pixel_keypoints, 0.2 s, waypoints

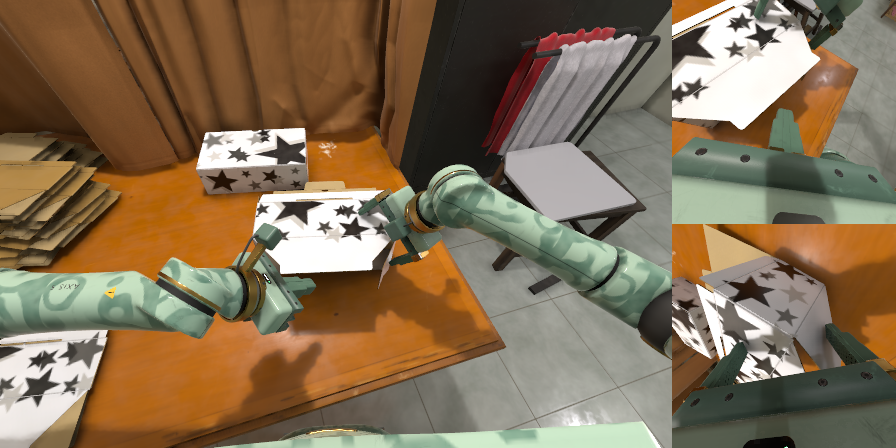R 91 24 614, -42 30 85, 52 85 -4, 110. L -50 104 500, 54 11 83, 60 64 -48, 0. Base. Head -3 53. Camera 643, 0 -61 -80

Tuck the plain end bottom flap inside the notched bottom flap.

R584500519527478504555562518 L416574480475578485468566485 B500500500
